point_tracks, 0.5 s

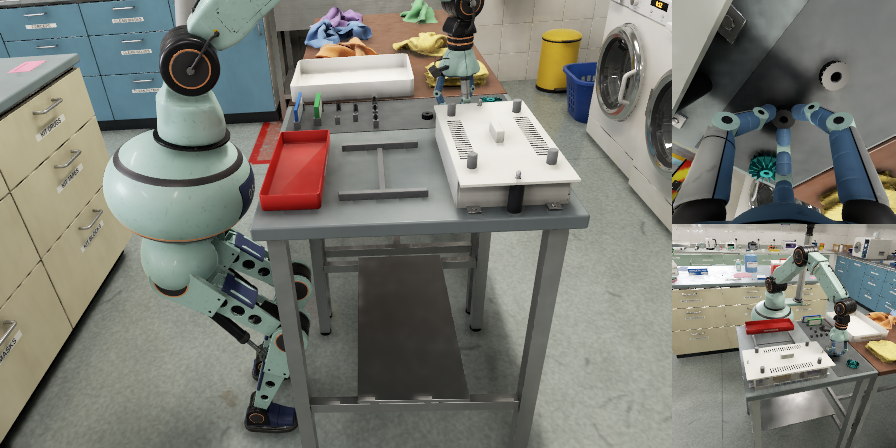R 296 -281 1320, 7 85 53, -20 -51 84, 21, tips 0 -19 147, 16 9 146, -16 8 146. Base. Camera 513, -7 -84 -54
0: (458.2, 59.3, 1.256)
1: (458.8, 111.2, 1.303)
2: (452.4, 105.8, 1.337)
3: (0.000, -0.019, 0.147)
4: (0.016, 0.009, 0.146)
5: (-0.016, 0.008, 0.146)
base: (0.000, 0.000, 0.000)

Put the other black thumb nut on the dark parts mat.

0: (457.8, 61.7, 1.259)
1: (457.4, 112.4, 1.312)
2: (453.3, 108.9, 1.334)
3: (0.000, -0.009, 0.142)
4: (0.006, 0.000, 0.140)
5: (-0.008, 0.001, 0.141)
